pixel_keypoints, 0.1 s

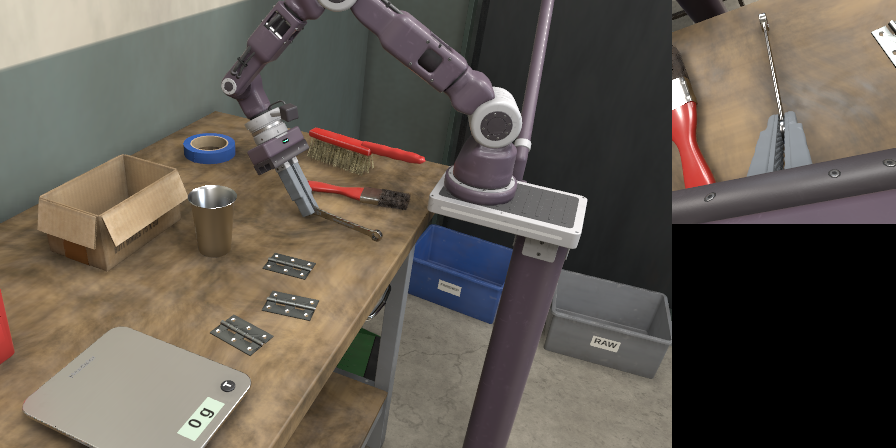R -52 -31 1130, 45 88 18, -51 42 -75, 5. Camera 574, 6 -86 -51

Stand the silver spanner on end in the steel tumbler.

R442378493475462492469468496
